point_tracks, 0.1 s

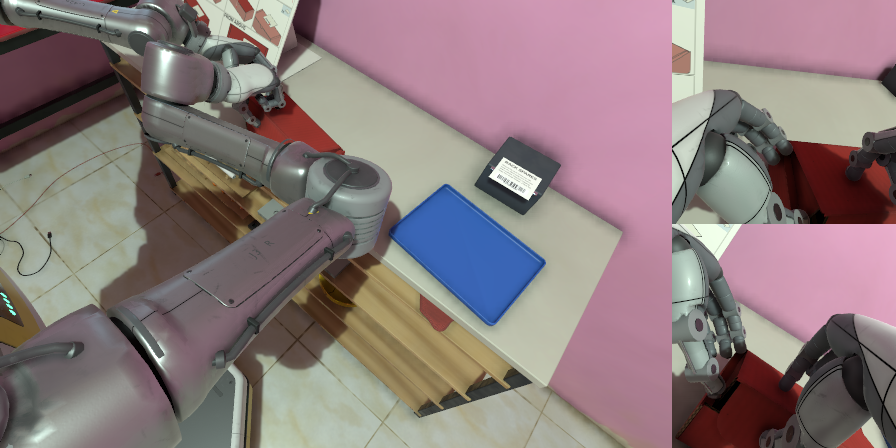R -141 -232 757, 15 36 92, 77 -63 12, 26, tips 13 19 134, 16 76 135, 7 47 75, -11 44 67. L -163 -283 803, 43 87 25, -68 50 -54, 54, tips 13 -16 134, 25 -87 135, 7 -85 135, -12 -86 131. Base. Camera 1372, 9 -53 -84
0: (244.5, 66.2, 0.646)
1: (257.7, 116.8, 0.754)
2: (275.4, 103.5, 0.759)
3: (0.013, 0.019, 0.134)
4: (0.016, 0.076, 0.135)
5: (0.007, 0.047, 0.075)
6: (-0.011, 0.044, 0.067)
10: (232.5, 39.1, 0.773)
11: (246.5, 99.0, 0.783)
12: (273.2, 88.6, 0.823)
13: (0.013, -0.016, 0.134)
14: (0.025, -0.087, 0.135)
15: (0.007, -0.085, 0.135)
16: (-0.012, -0.086, 0.131)
base: (0.000, 0.000, 0.000)

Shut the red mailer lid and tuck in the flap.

0: (245.7, 65.8, 0.648)
1: (260.3, 114.9, 0.756)
2: (272.3, 106.3, 0.761)
3: (0.013, 0.022, 0.134)
4: (0.017, 0.074, 0.135)
10: (233.1, 44.6, 0.781)
11: (246.4, 104.1, 0.791)
12: (273.9, 92.9, 0.832)
13: (0.012, -0.013, 0.134)
14: (0.024, -0.087, 0.135)
15: (0.007, -0.086, 0.136)
